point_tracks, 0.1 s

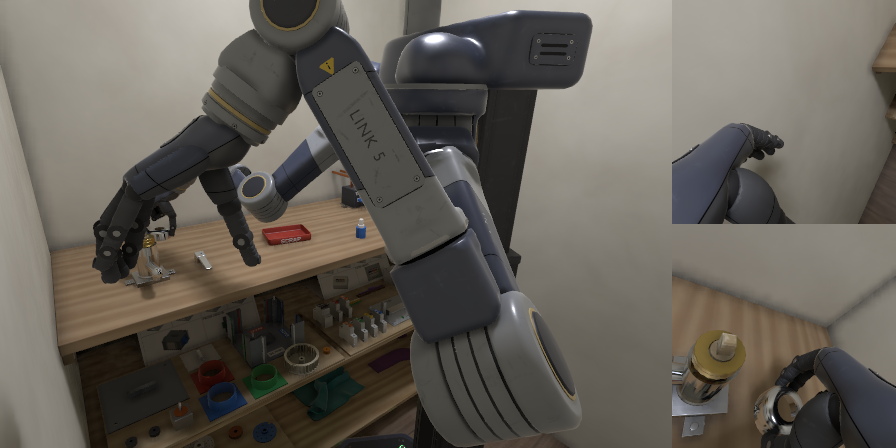R -501 24 1064, 0 94 33, -99 3 -10, 47, tips 15 14 124, 24 76 125, 6 77 125, -10 42 56, -22 41 51. L -143 32 364, -1 94 33, 99 -3 12, 96, tips 15 12 123, 21 -106 124, 4 -106 125, -13 -107 122, -28 -104 102. Base. Camera 480, 1 -94 -33
0: (151.8, 190.2, 1.025)
1: (170.7, 231.0, 1.067)
2: (146.0, 231.7, 1.061)
3: (0.015, 0.014, 0.124)
4: (0.024, 0.076, 0.125)
5: (0.006, 0.077, 0.125)
6: (-0.010, 0.042, 0.056)
7: (-0.022, 0.041, 0.051)
10: (171.5, 129.6, 0.324)
11: (249.0, 253.9, 0.371)
12: (124.7, 259.0, 0.357)
13: (0.015, 0.012, 0.123)
14: (0.021, -0.106, 0.124)
15: (0.004, -0.106, 0.125)
16: (-0.013, -0.107, 0.122)
17: (-0.028, -0.104, 0.102)
base: (0.000, 0.000, 0.000)

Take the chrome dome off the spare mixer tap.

0: (157.7, 206.2, 1.060)
1: (172.6, 245.4, 1.101)
2: (154.9, 245.5, 1.099)
3: (0.020, 0.063, 0.105)
4: (0.021, 0.051, 0.118)
5: (0.005, 0.053, 0.116)
6: (-0.010, 0.043, 0.057)
7: (-0.021, 0.041, 0.051)
10: (171.5, 129.9, 0.324)
11: (249.0, 254.3, 0.371)
12: (124.7, 259.3, 0.357)
